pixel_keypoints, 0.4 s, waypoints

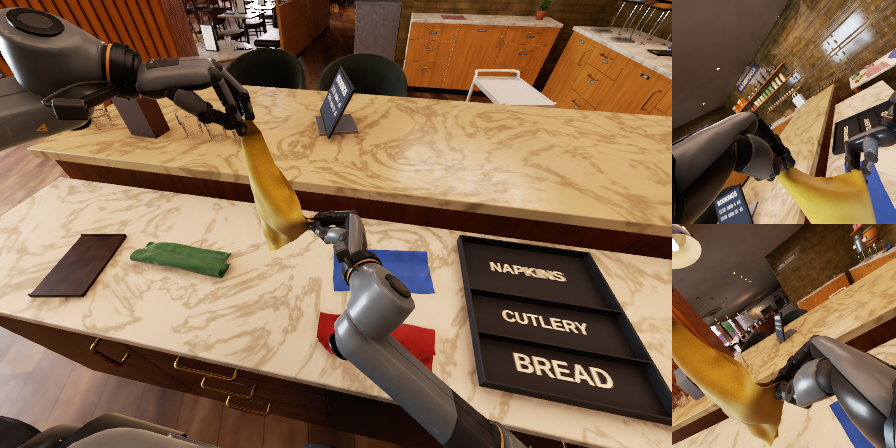R -39 0 536, -80 -16 59, 53 -65 54, 0, tips 15 40 124, 24 53 125, 6 50 126, -13 48 121. L -154 -156 429, 48 47 74, -81 56 17, 0, tips 12 -49 122, 23 -45 123, 6 -57 127, -12 -44 119. Base. Head 12 46. Camera 644, 0 -70 -72

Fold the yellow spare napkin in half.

R526492470474502489478490489t506531486i498482492m500489494r499501500 L315289544379386547390372551t508475488i499513493m500515493r500500500 B500500500
